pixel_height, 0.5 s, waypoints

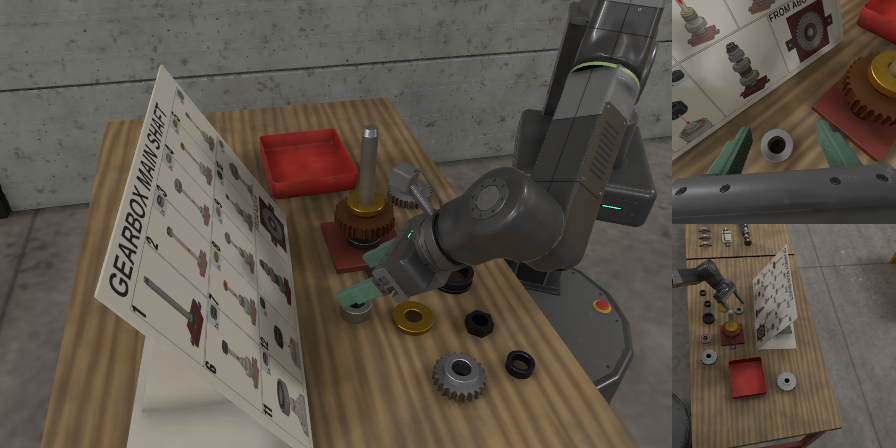R 40 482 509, -63 71 32, 45 0 89, 72. Base. Camera 537, 1 61 79, 100 -2 0

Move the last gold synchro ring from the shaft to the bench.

R401210103500500500500
